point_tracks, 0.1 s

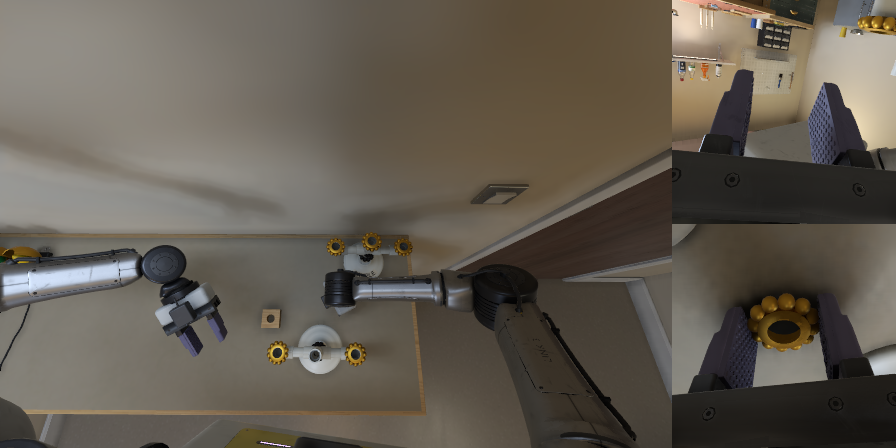R 9 215 778, 0 37 93, 46 82 -32, 47. L -257 233 539, 44 89 11, 87 -46 18, 43. Base. Head 7 69. Camera 822, 0 -36 -93
0: (338.8, 291.6, 0.666)
1: (332.9, 286.5, 0.789)
2: (343.6, 307.4, 0.767)
10: (177.2, 287.3, 0.526)
11: (222.3, 330.3, 0.545)
12: (192.5, 346.9, 0.533)
base: (0.000, 0.000, 0.000)
head: (0.127, 1.201)

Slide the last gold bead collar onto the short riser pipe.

0: (338.1, 291.6, 0.627)
1: (331.9, 287.2, 0.749)
2: (343.4, 307.3, 0.729)
10: (177.6, 287.1, 0.526)
11: (222.5, 330.2, 0.545)
12: (192.7, 346.8, 0.533)
